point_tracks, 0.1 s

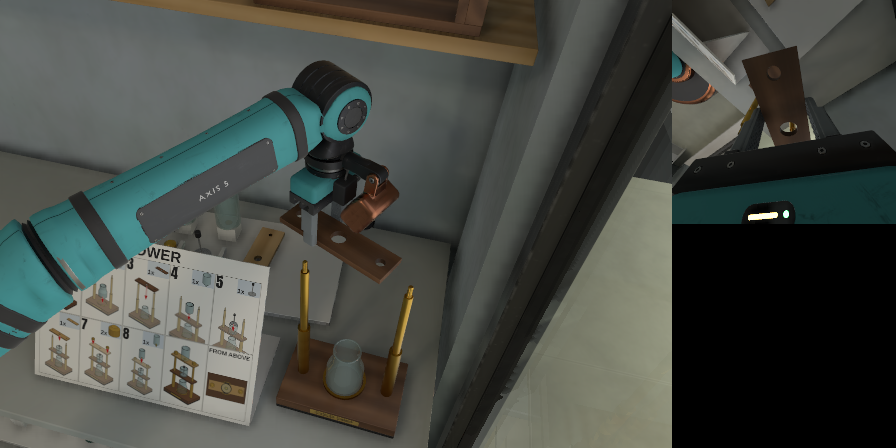R -19 3 827, -5 72 69, 63 -51 59, 57. Camera 1691, 5 -72 -69
0: (326.3, 164.5, 0.744)
1: (307.0, 237.9, 0.804)
2: (338.2, 212.7, 0.850)

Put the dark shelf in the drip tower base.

0: (336.4, 168.6, 0.681)
1: (321.6, 248.8, 0.741)
2: (341.0, 219.4, 0.787)
